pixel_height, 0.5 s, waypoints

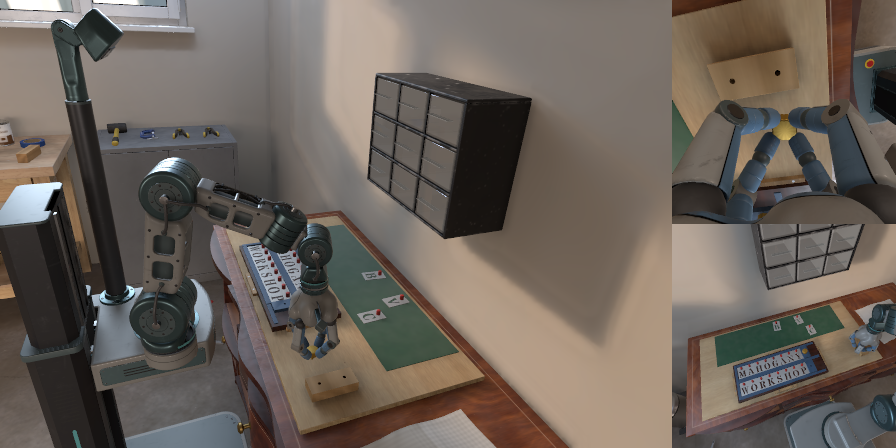R -22 678 776, 0 100 0, -83 1 56, 21, tips 0 -19 158, 20 0 157, 0 21 157, -20 0 158. Base. Camera 775, 2 43 90, 100 -4 0

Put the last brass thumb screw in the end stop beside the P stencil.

R300321096500463501485t500511495i486500493m499484493r516500492
